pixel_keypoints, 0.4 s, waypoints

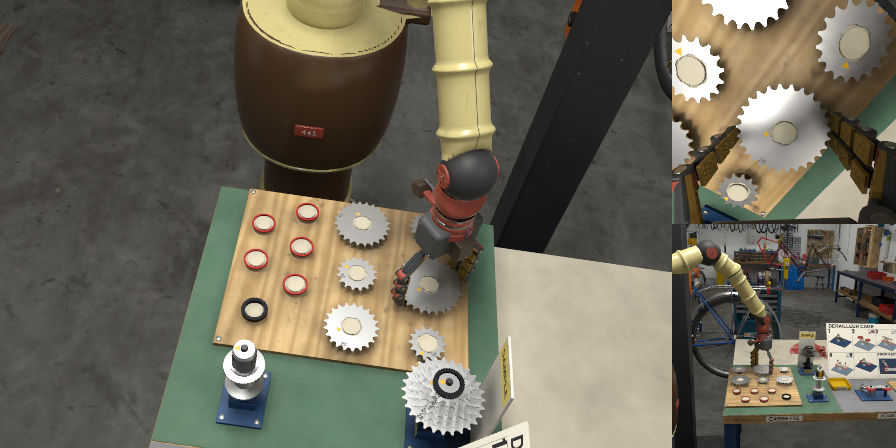R 157 102 1240, -10 63 77, 84 -35 40, 115. Base. Camera 1023, 10 -63 -77

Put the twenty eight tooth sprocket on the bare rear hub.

R565509391514597405588566396 B500500500
